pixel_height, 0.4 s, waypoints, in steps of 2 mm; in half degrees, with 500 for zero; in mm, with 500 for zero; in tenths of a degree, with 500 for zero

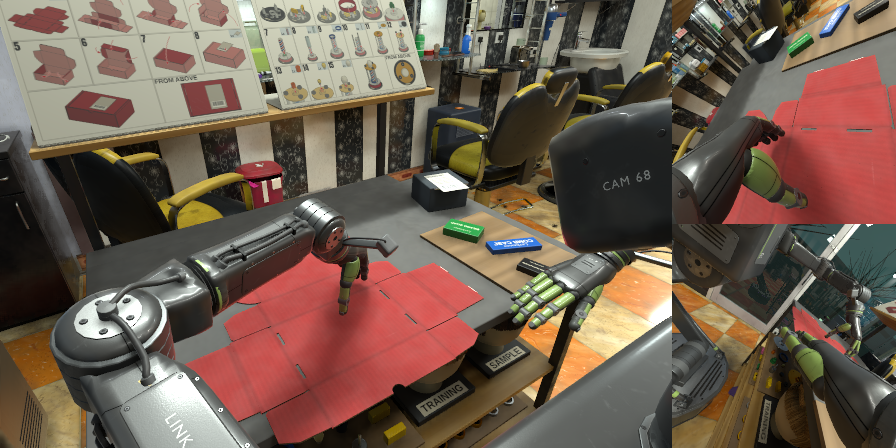R 377 505 508, -27 96 -12, -88 -30 -37, 30, tips 62 101 75, 27 143 98, 4 148 107, -17 138 104, -38 118 92. L 17 473 585, 1 100 0, -36 0 -93, 92, tips 15 7 124, 21 -100 125, 4 -100 125, -12 -101 122, -28 -101 104. Base. Camera 1366, -2 49 87, 100 3 0

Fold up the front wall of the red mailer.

R552343411501501500499t494503499i500502498m501505495r499507493l498505493 L353294440500502500501t500500500i500499500m500500500r500500500 B500500500
